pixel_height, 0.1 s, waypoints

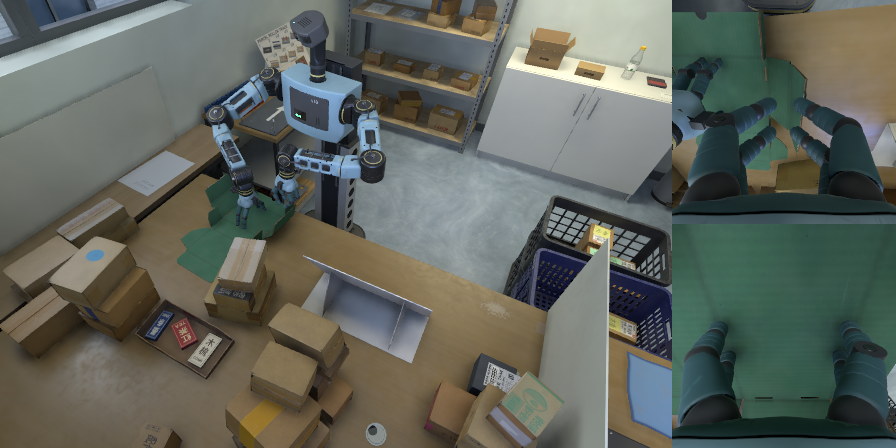R -335 1171 1175, 2 100 -2, 53 0 85, 112, tips 19 -66 131, 19 66 131, -19 66 131, -19 -66 131. L -172 1026 1114, -11 99 -1, 85 8 -53, 16, tips 19 17 130, 19 -15 130, -19 -17 130, -19 15 130. Base. Camera 1186, 2 72 70, 100 -3 0

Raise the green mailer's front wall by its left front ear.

R251216006500501499491t499505503i500492503m500497501r500501501 L286192150479497490506t500501500i500496501m500498500r500504502 B500500500
